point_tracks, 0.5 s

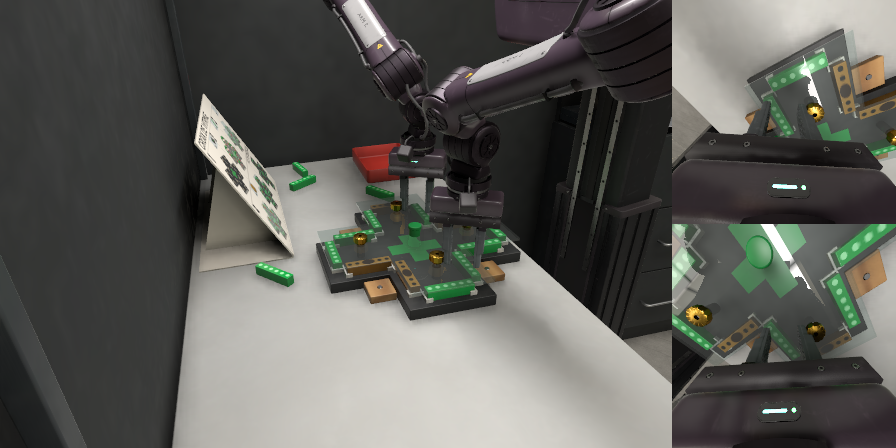R 171 -40 1006, 6 89 46, -94 -11 32, 38. L 217 58 815, 6 88 46, -94 -10 32, 38. Base. Camera 511, -6 -88 -46
0: (416.9, 150.2, 0.951)
1: (429.4, 205.6, 0.997)
2: (402.1, 203.0, 1.016)
10: (466.3, 192.7, 0.759)
11: (444.3, 254.4, 0.824)
12: (478.7, 258.7, 0.806)
base: (0.000, 0.000, 0.000)

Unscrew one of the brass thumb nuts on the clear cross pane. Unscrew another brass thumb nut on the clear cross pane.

0: (405.3, 146.7, 0.978)
1: (418.3, 199.4, 1.029)
2: (391.2, 199.4, 1.038)
10: (450.3, 185.9, 0.787)
11: (430.2, 247.9, 0.846)
12: (463.6, 248.4, 0.838)
base: (0.000, -0.001, -0.001)
